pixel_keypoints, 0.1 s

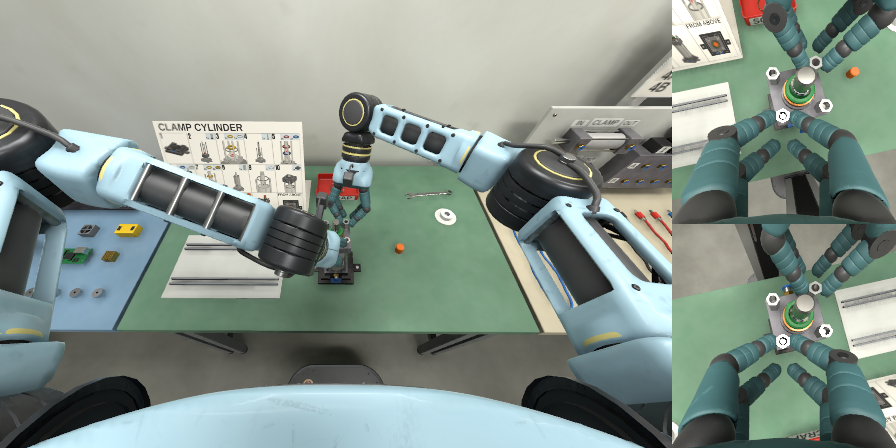R 26 -17 541, -10 88 47, -98 -18 12, 10, tips 18 -14 131, 19 13 131, -19 11 131, -19 -11 131. L -26 54 491, 11 16 98, 97 18 -14, 11, tips 19 12 131, 19 -15 132, -19 -12 131, -19 12 131. Base. Head 0 54. Camera 622, 0 -58 -81

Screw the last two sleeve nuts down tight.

R517412501514489502506487500t500513494i500478489m500480490r500520490 L475531500492537502483535499t500489494i500520490m500518491r500482491 B500500500
